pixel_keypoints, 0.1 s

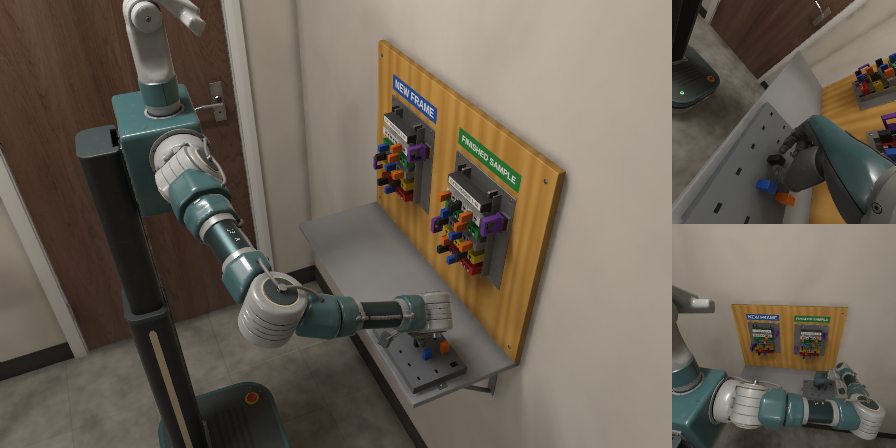R 180 249 1329, 27 69 67, -40 -56 73, 9, tips 15 30 124, 16 65 125, 6 43 74, -10 40 66, -21 39 59. Base. Camera 1974, -3 -79 -62

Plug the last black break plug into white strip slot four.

R569619503584676501575659504t499499500i500499500m500500500r500501500l500500500 B500500500
